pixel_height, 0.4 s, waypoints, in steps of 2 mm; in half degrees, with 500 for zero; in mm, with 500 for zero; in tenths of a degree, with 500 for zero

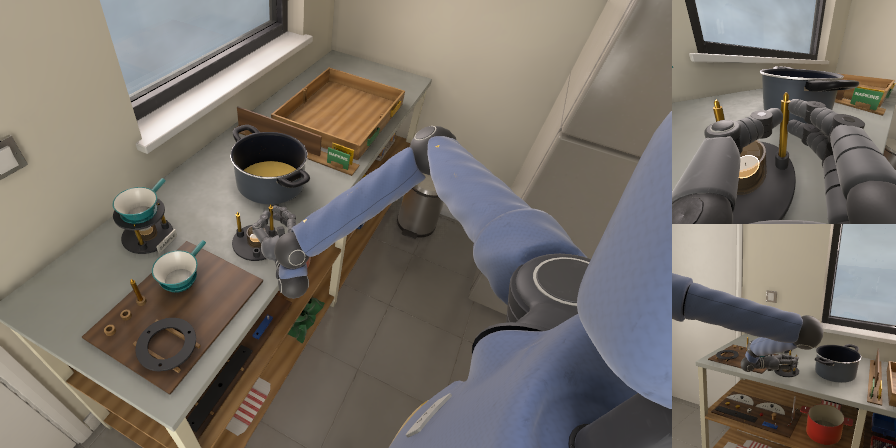R -121 870 862, -32 3 95, 95 2 32, 5, tips 0 -13 176, 15 14 177, -15 15 177. Base. Camera 1825, 6 72 69, 100 -8 0

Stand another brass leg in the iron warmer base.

R271217474507500503495t500523488i500480491m500480492 B500500500
